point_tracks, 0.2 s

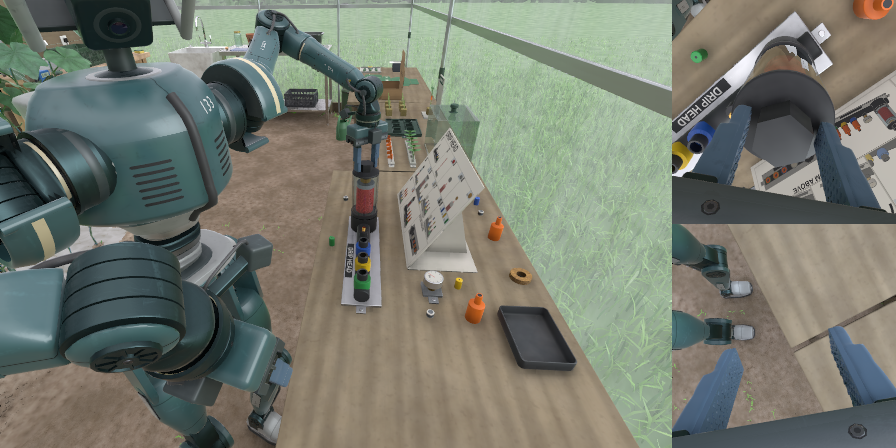R -93 157 385, 16 52 84, 94 18 -30, 66. L 87 -173 1005, 1 84 55, 84 -30 45, 49. Base. Camera 648, -1 -83 -56
0: (198.3, 337.8, 0.284)
1: (219.5, 352.3, 0.398)
2: (285.9, 375.5, 0.372)
10: (366.6, 122.9, 0.939)
11: (374.2, 161.2, 1.021)
12: (355.3, 166.6, 0.990)
base: (0.000, 0.000, 0.000)

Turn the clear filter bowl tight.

0: (197.8, 337.9, 0.284)
1: (219.3, 352.4, 0.397)
2: (285.7, 375.6, 0.372)
10: (366.9, 122.9, 0.939)
11: (374.4, 161.3, 1.020)
12: (355.5, 166.5, 0.989)
